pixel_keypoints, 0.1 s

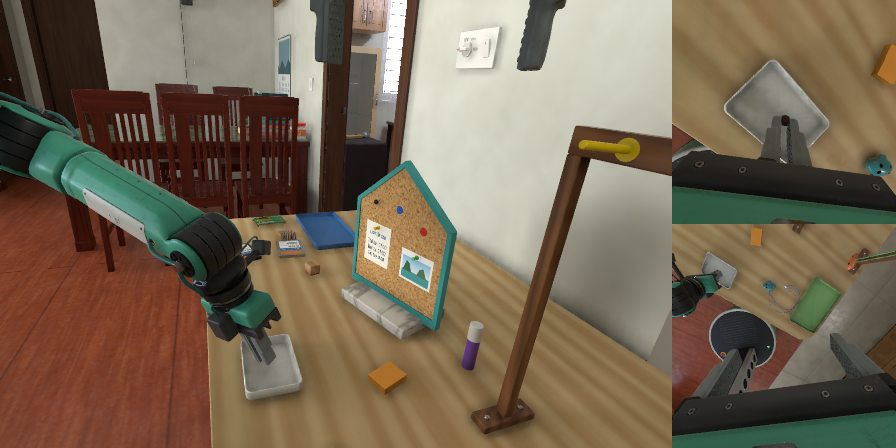R 48 -104 214, -5 93 36, 86 23 -45, 110. L -114 205 584, 28 85 46, 80 7 -60, 8. Camera 446, 5 -93 -37

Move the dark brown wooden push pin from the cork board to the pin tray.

R616052500487230501705232501 L397616505431702509424697500
